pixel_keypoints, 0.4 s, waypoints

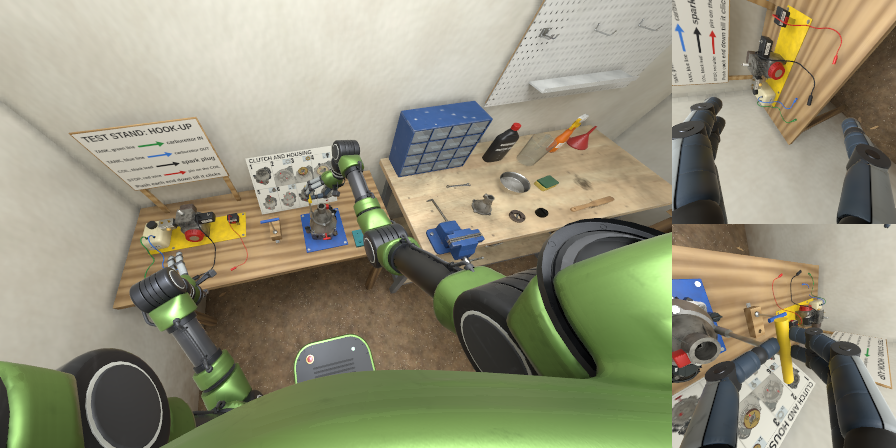R -102 -111 881, -78 48 40, -58 -30 -76, 7, tips 0 -12 144, 12 12 146, -12 12 146. L -458 162 706, -46 -17 87, 39 84 38, 126, tips 0 75 145, 12 -74 147, -12 -74 147. Base. Head -12 58. Camera 1834, 0 -53 -85

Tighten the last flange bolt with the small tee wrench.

R490456448472460490469456505t500525486i500478490m500480490 L351600500 B500500500
